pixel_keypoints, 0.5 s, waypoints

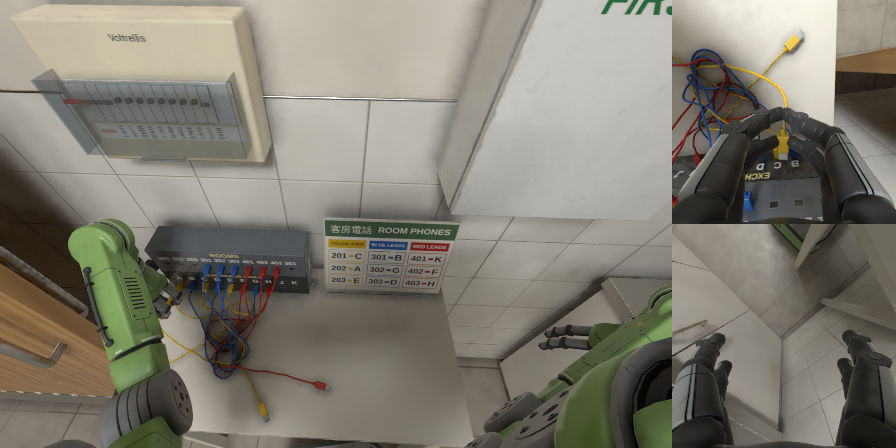R 535 302 628, 0 66 75, -72 -52 46, 126, tips 18 -74 147, 18 74 147, -18 74 147, -18 -74 147. L -424 206 717, 1 68 73, -98 -14 14, 0, tips 18 3 147, 18 -6 148, -18 -13 146, -18 11 146. Base. Camera 1651, 0 -66 -75

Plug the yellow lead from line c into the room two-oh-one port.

R786679499 L297546550317586543325588546t500469478i500546463m500542471r500457470 B500500500
